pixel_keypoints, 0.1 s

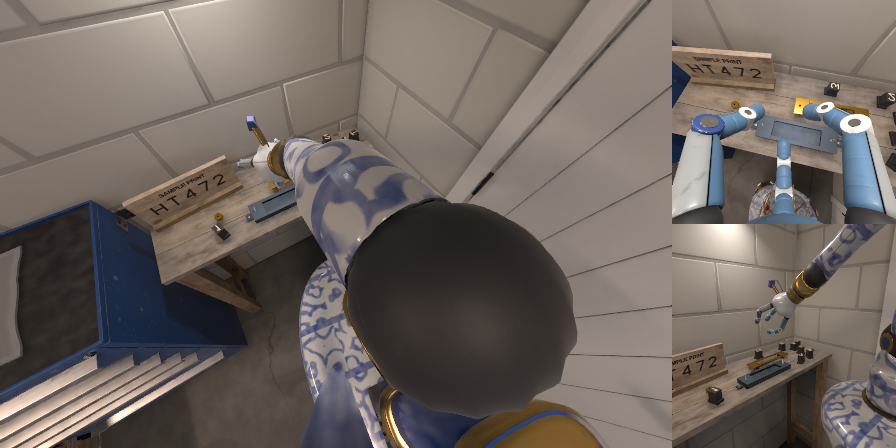R -193 -156 591, -53 -18 83, 85 -13 51, 50, tips 0 -33 147, 29 16 147, -29 16 147. Base. Camera 687, 0 -48 -88

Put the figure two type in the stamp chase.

Rt500500500i500500500m500500500 B541489529
